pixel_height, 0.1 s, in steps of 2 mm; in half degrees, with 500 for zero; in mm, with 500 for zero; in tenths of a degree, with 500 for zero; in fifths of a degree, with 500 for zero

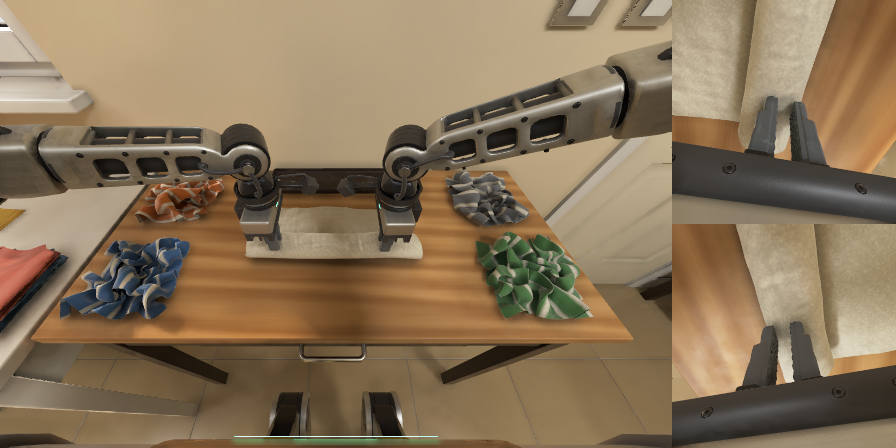R 100 397 289, 0 100 0, 0 0 100, 14. L -127 397 291, 0 100 0, 1 0 -100, 14. Base. Head 0 50. Camera 1253, 0 76 65, 100 0 0

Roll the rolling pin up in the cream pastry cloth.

R383237427499500500501 L275236428500500500501 B500500500 E500499
